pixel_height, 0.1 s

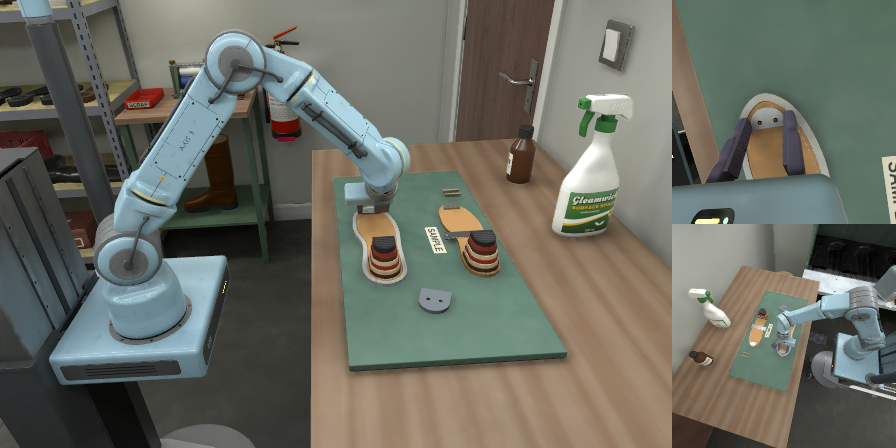R 75 546 952, -1 84 54, 100 0 1, 37. Base. Camera 584, -2 52 85, 100 4 0

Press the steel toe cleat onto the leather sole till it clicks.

R378208036500500500535 B500500500
